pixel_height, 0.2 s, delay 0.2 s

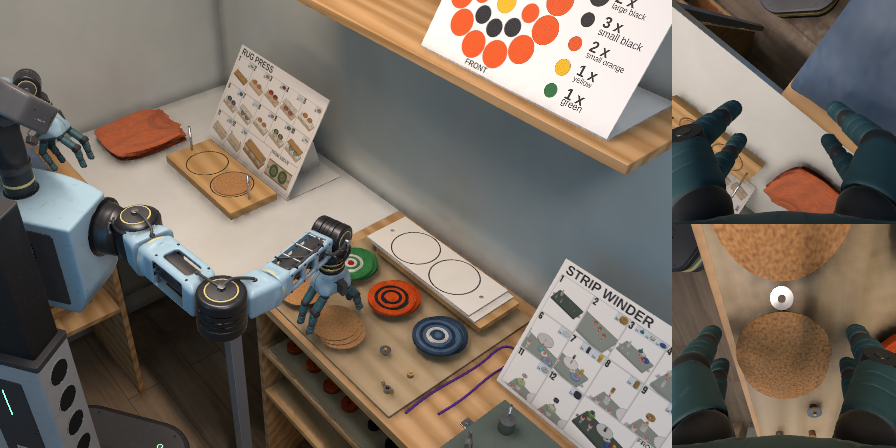R 0 1207 1193, 0 100 0, 82 0 57, 112, tips 19 -66 131, 19 66 131, -19 67 131, -19 -66 131. L -669 1097 1620, 30 95 -5, -91 31 28, 78, tips 19 47 131, 19 -47 131, -19 -47 131, -19 47 131. Base. Camera 1257, 1 63 78, 100 -1 0

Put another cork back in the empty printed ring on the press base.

R329314037500500500500t500503500i500498500m500497500r500503500 Lt500500500i500500500m500500500r500500500 B500500500
